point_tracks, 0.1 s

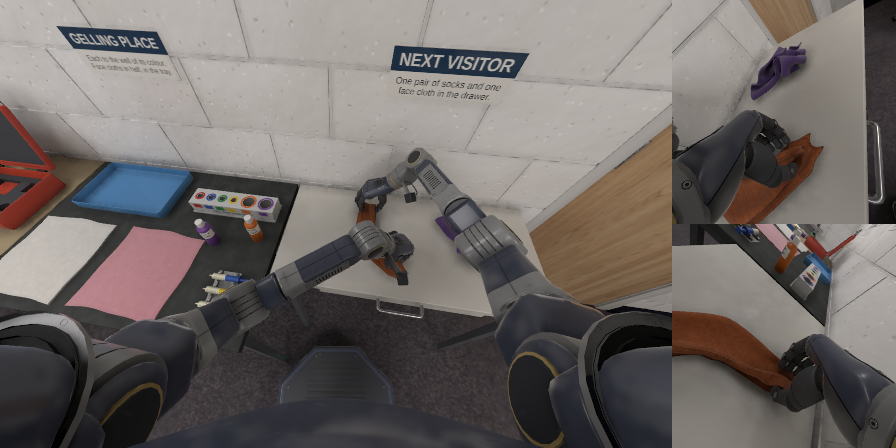R 120 -53 812, -3 57 82, -100 -9 2, 31, tips 15 24 124, 21 70 125, 4 70 125, -13 70 122, -27 72 109. L 181 114 693, 3 56 83, -87 42 -25, 30, tips 15 -24 124, 21 -69 125, 4 -70 125, -13 -69 122, -28 -72 109. Base. Head 0 55. Camera 1459, 0 -57 -82
0: (374.6, 184.2, 0.713)
1: (375.7, 208.7, 0.811)
2: (361.5, 207.4, 0.812)
3: (0.015, 0.024, 0.124)
4: (0.021, 0.070, 0.125)
5: (0.004, 0.070, 0.125)
6: (-0.013, 0.070, 0.122)
7: (-0.027, 0.072, 0.109)
10: (403.1, 241.0, 0.593)
11: (387.8, 264.5, 0.686)
12: (401.2, 256.7, 0.699)
13: (0.015, -0.024, 0.124)
14: (0.021, -0.069, 0.125)
15: (0.004, -0.070, 0.125)
16: (-0.013, -0.069, 0.122)
17: (-0.028, -0.072, 0.109)
base: (0.000, 0.000, 0.000)
head: (0.001, 0.961)

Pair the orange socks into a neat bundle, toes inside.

0: (374.9, 182.1, 0.706)
1: (376.0, 207.1, 0.804)
2: (361.7, 205.8, 0.805)
10: (403.8, 239.4, 0.587)
11: (388.2, 263.4, 0.680)
12: (401.8, 255.5, 0.692)
14: (0.021, -0.070, 0.125)
16: (-0.013, -0.070, 0.122)
